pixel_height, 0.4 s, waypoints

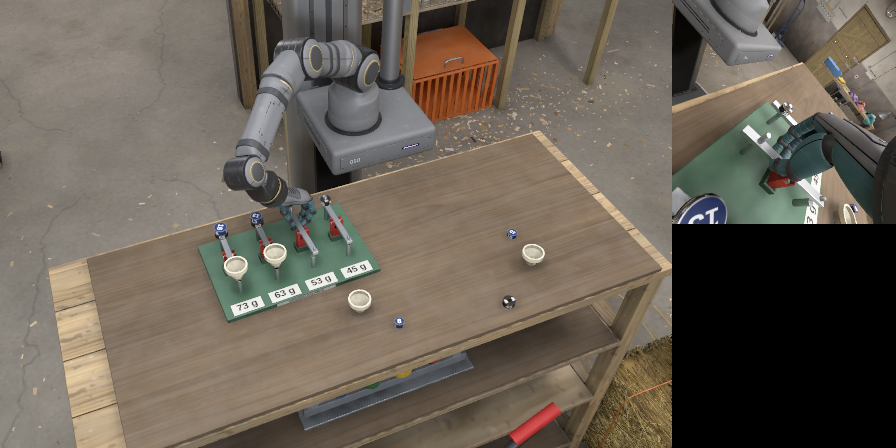R -89 1081 1065, 0 100 0, 91 0 42, 7, tips 12 30 104, 20 49 105, 5 49 105. Base. Camera 1160, 0 72 70, 100 1 0

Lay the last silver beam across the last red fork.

R296220079500502500504t500497500i499502500m500502500 B500499500
